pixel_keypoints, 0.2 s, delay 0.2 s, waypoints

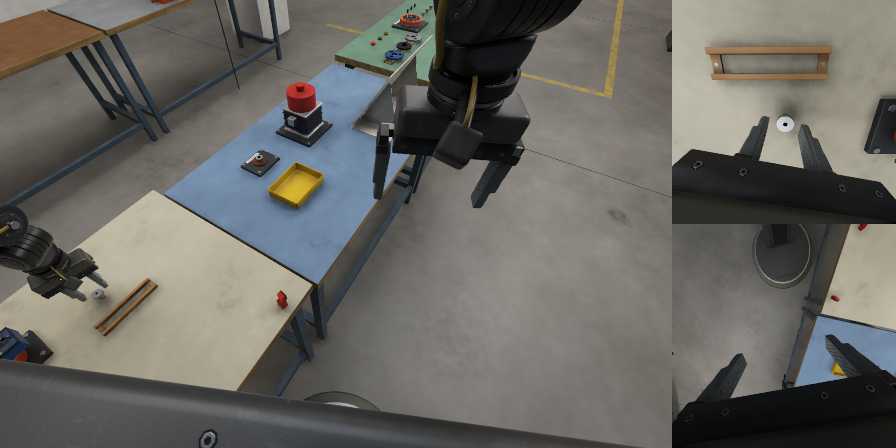R 113 -40 360, 0 59 81, -99 -9 7, 110. L -628 169 757, 0 59 81, -71 57 -41, 42. Camera 760, 0 -59 -81

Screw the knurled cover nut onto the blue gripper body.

R624315501645458499538443502 L225569518
